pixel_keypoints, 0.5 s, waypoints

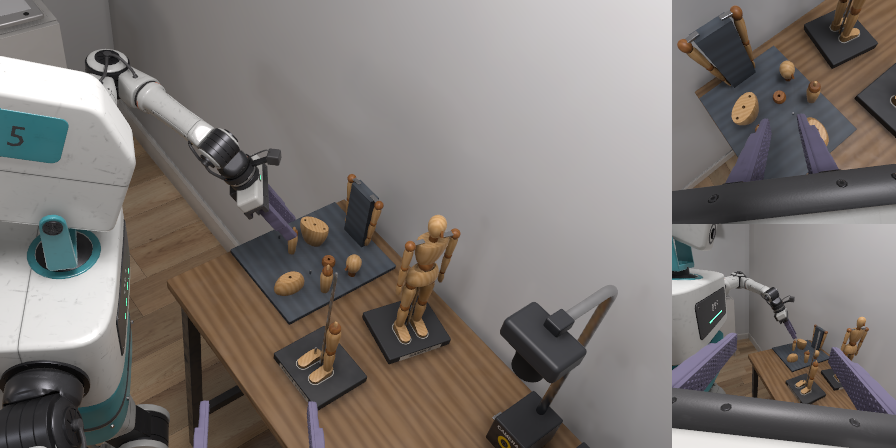R -100 247 995, -10 -58 81, 99 4 15, 128. L -101 4 1624, 47 57 68, 9 73 -68, 37. Base. Camera 1346, 11 -68 -73

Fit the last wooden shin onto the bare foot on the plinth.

R424881500 L421450529452508533447481531 B500500500
